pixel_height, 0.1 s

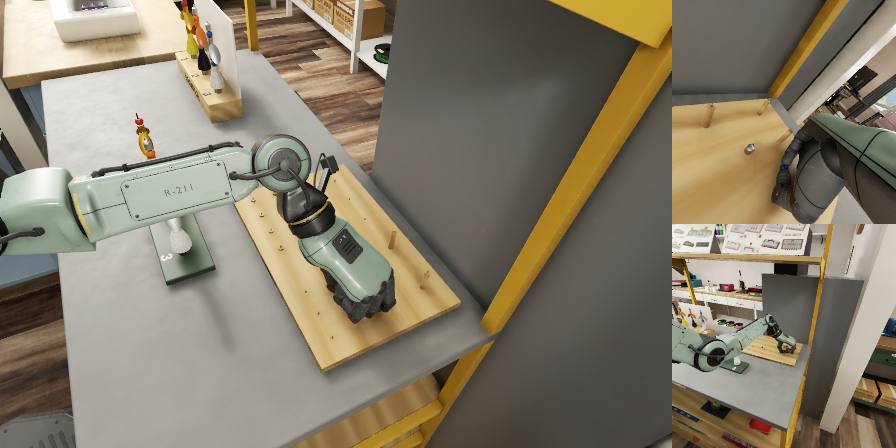R 63 558 371, 2 100 -1, 82 -2 -57, 0, tips 22 42 128, 25 68 130, 8 52 81, -13 49 72. Base. Camera 570, 4 72 70, 100 -6 0

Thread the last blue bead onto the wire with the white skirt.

R355300019500500500501t501506498i501494498m500500497r500501498 B500500500
